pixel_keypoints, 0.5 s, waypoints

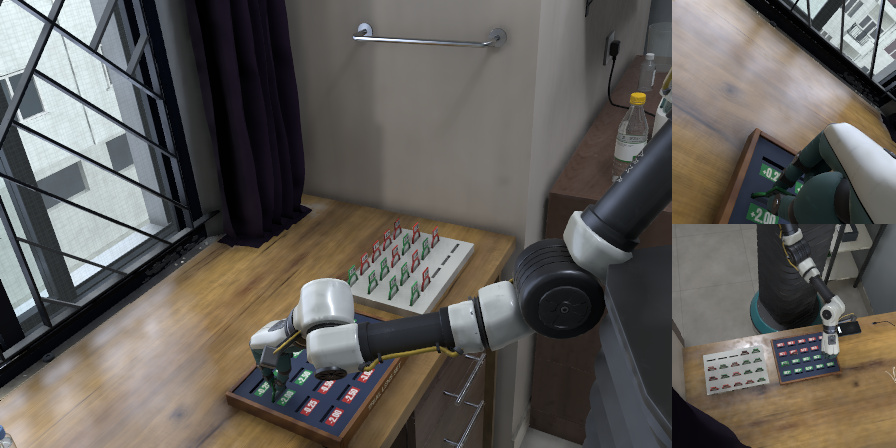R -97 259 1035, 4 85 53, -79 -30 54, 0, tips 15 40 125, 16 56 126, 6 44 66, -10 41 59, -22 41 54. Base. Camera 1531, -9 -86 -50

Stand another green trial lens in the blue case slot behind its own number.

R433651500447740497432728504t500487499i499510499m500500504r500500505l500500503 B500500500
